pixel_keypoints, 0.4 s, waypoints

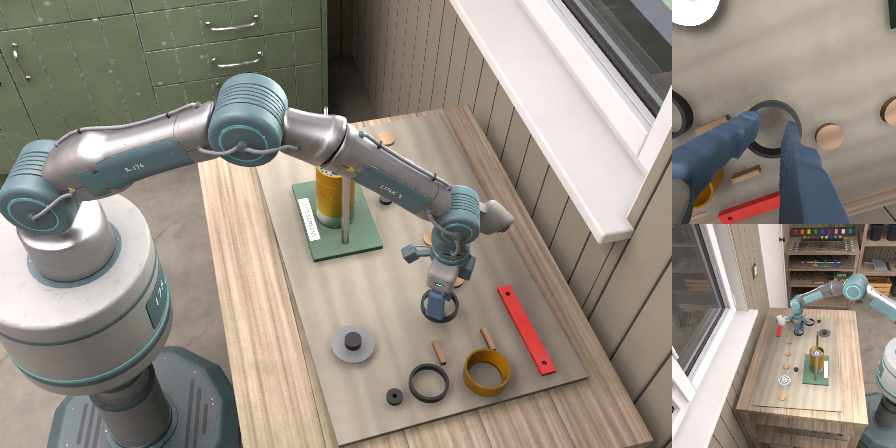R 205 139 1355, 2 62 79, 40 -72 56, 31. Base. Camera 1182, 0 -64 -77

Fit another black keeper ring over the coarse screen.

R593475497582552494592520497 B500500500
